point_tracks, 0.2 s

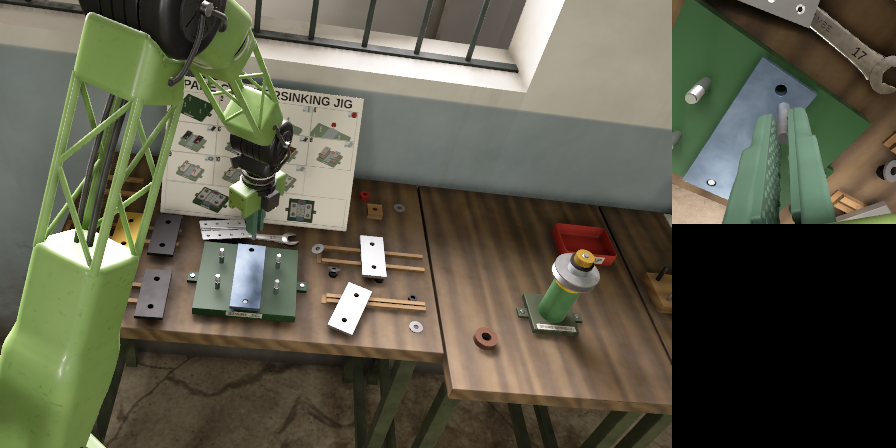R -168 15 1301, -15 72 68, 63 -47 62, 8. Base. Camera 1003, 15 -72 -68
0: (256.8, 186.4, 1.219)
1: (248.3, 233.8, 1.292)
2: (258.0, 227.3, 1.310)
base: (0.000, 0.000, 0.000)

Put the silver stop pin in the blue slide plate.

0: (255.6, 187.0, 1.218)
1: (248.5, 233.4, 1.294)
2: (255.4, 228.8, 1.306)
